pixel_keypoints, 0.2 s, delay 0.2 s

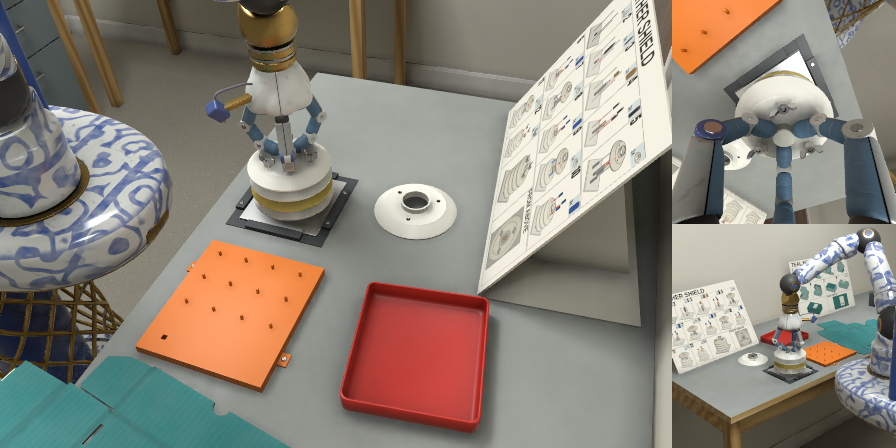R -68 -96 869, 6 72 69, -13 -68 72, 22, tips 0 -19 133, 16 10 133, -17 10 133. Base. Camera 614, -6 -72 -69

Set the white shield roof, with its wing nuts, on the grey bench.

R440286500452406507450390493t500502498i495497497m504498497 B500500500
